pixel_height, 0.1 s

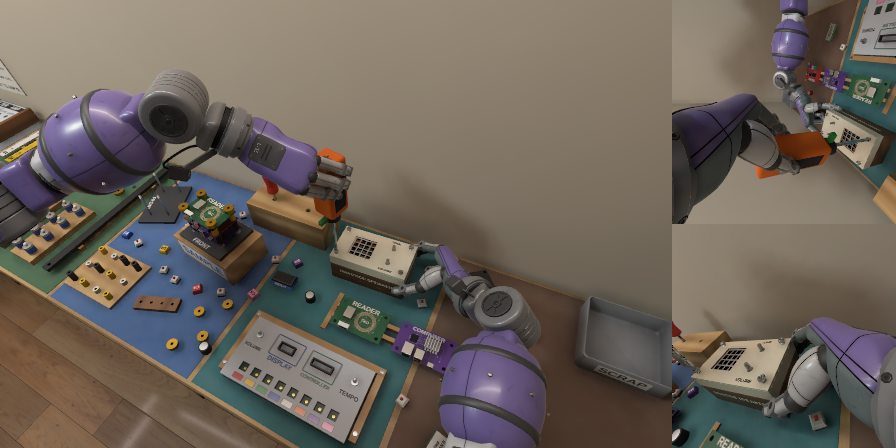R 85 593 416, -75 59 30, 37 0 93, 74, tips 15 3 125, 24 92 125, 6 91 126, -10 43 55. L -49 376 434, 46 71 54, -73 -4 68, 36, tips 16 -25 128, 22 -76 129, 1 -75 131, -17 -74 126. Base. Camera 630, -5 74 68, 100 7 0

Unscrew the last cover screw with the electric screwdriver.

R404270037500500500485t504547492i498474498m499476497r500500500 L321184246499500502485t498461488i500513499m502514497r503516496 B500500500
